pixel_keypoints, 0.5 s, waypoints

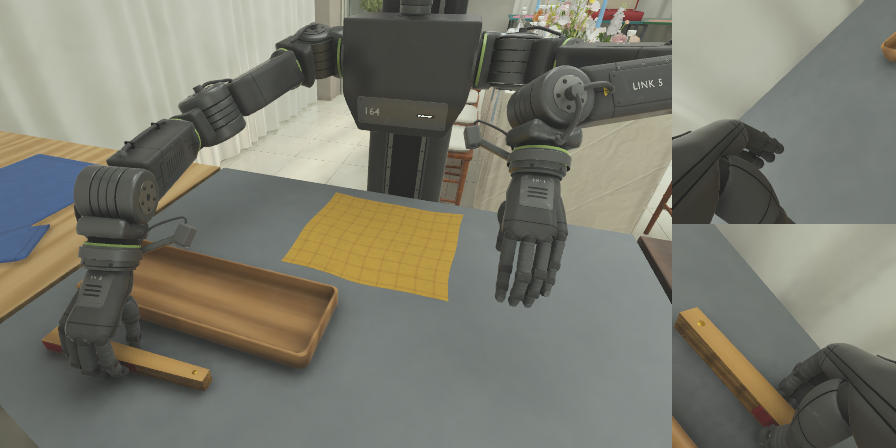R -261 165 457, 0 83 55, -13 55 -83, 19, tips 12 22 106, 18 55 106, 3 53 106, -10 52 103, -24 54 92. L 208 54 458, 0 83 55, 30 -53 79, 81, tips 13 10 103, 18 -89 104, 3 -90 105, -11 -90 102, -24 -88 86. Base. Camera 403, 0 -83 -55

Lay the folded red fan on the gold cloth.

R242555452287662444276684474t503523491i499486495m500493497r501492499l501495500 L693434501663529500668604500 B500500500
